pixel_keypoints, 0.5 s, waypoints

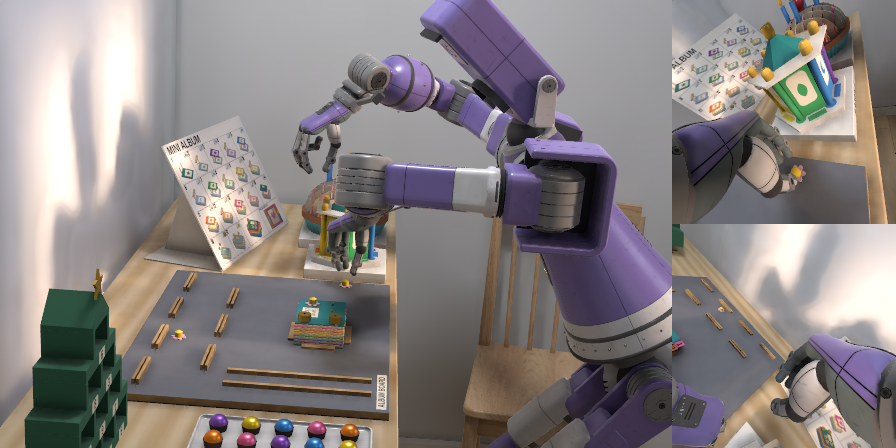R -39 -121 2173, -6 96 28, -96 2 -27, 22, tips 15 28 124, 23 65 126, 6 65 125, -10 40 66. L 26 89 2178, -6 96 27, 59 26 -76, 22, tips 15 -28 124, 23 -66 125, 6 -66 125, -10 -40 66. Base. Camera 763, 6 -96 -28

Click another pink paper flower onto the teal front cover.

R483328499490413500471413500t500500500i500500500m500499500r500500499 L513500504516586503502576505t500500500i500500500m500500499r500500500 B500500500
